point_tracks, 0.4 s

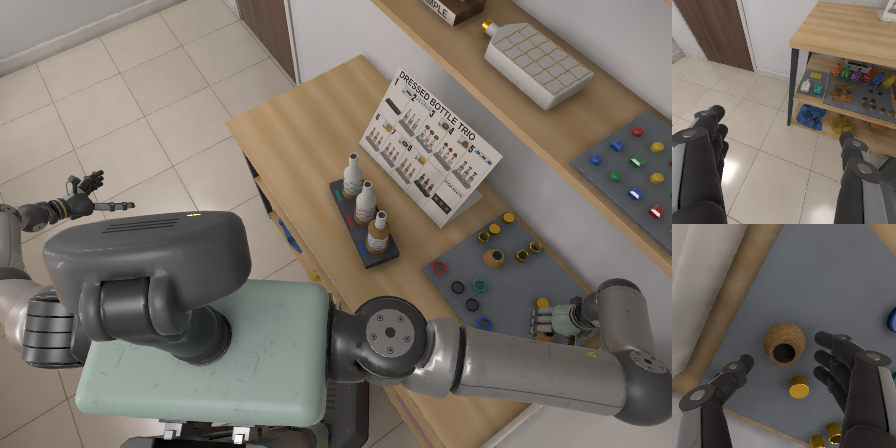R 580 284 1063, 3 43 90, -95 -26 16, 70, tips 0 -45 145, 23 43 147, 0 43 147, -23 42 146. L -699 -100 1246, 50 -36 78, 78 58 -23, 126, tips 0 76 145, 23 -74 146, 0 -73 147, -23 -74 147. Base. Camera 1155, -3 -43 -90
0: (574.7, 319.3, 0.955)
1: (569.3, 334.1, 1.055)
2: (534.4, 323.9, 1.070)
3: (0.000, -0.045, 0.145)
4: (0.023, 0.043, 0.147)
5: (0.000, 0.043, 0.147)
6: (-0.023, 0.042, 0.146)
10: (73.4, 203.5, 1.152)
11: (127.7, 204.4, 1.229)
12: (97.5, 178.3, 1.263)
13: (0.000, 0.076, 0.145)
14: (0.023, -0.074, 0.146)
15: (0.000, -0.073, 0.147)
16: (-0.023, -0.074, 0.147)
base: (0.000, 0.000, 0.000)

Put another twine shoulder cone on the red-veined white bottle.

0: (569.3, 322.1, 0.980)
1: (561.7, 335.5, 1.082)
2: (533.3, 327.2, 1.094)
3: (0.000, -0.035, 0.145)
4: (0.023, 0.034, 0.147)
5: (0.000, 0.034, 0.147)
6: (-0.023, 0.033, 0.146)
10: (73.3, 203.5, 1.152)
11: (127.6, 204.3, 1.228)
12: (97.4, 178.2, 1.263)
13: (0.000, 0.075, 0.145)
14: (0.023, -0.074, 0.147)
